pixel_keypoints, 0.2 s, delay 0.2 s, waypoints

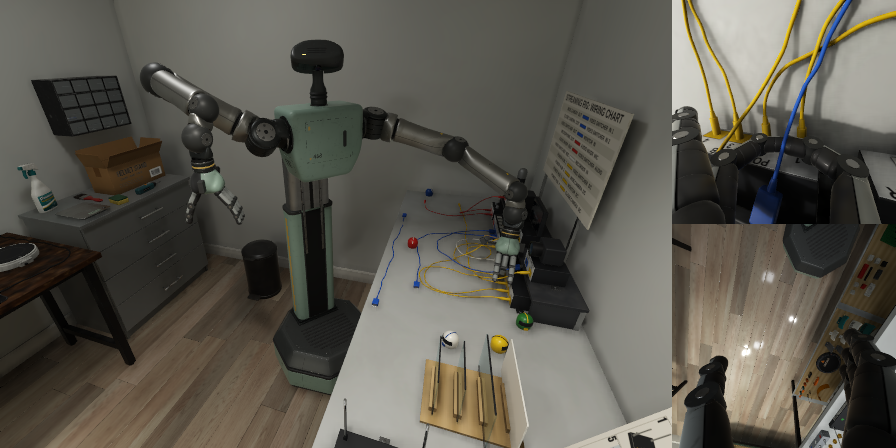R -359 -19 951, 2 88 47, 100 -5 6, 126, tips 0 -75 145, 23 74 147, 0 74 147, -23 74 147. L 611 191 1189, -13 98 17, 43 -10 90, 0, tips 0 7 128, 23 -95 136, 0 -2 130, -23 -100 131. Base. Camera 764, -2 -89 -46

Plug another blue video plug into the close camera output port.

R370432500354491500404487500i500500500m500500500r500500500 L670526499663572500662574500t500479482i500506504m500531470r500507506 B500500500
